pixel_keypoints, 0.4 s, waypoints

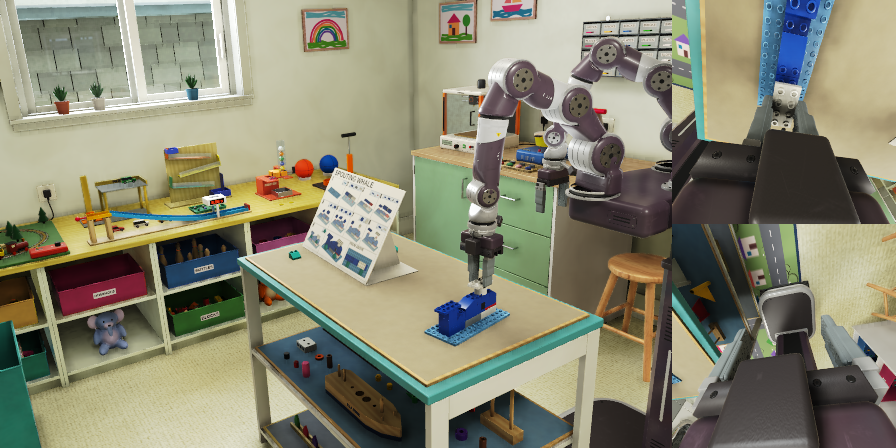R 687 -59 1909, 5 95 31, 85 -20 49, 94. L 365 138 1509, 5 95 30, -65 -20 73, 31. Base. Camera 731, -5 -95 -31

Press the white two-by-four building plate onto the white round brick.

R715416500 L644517501636581499650587503 B500500500
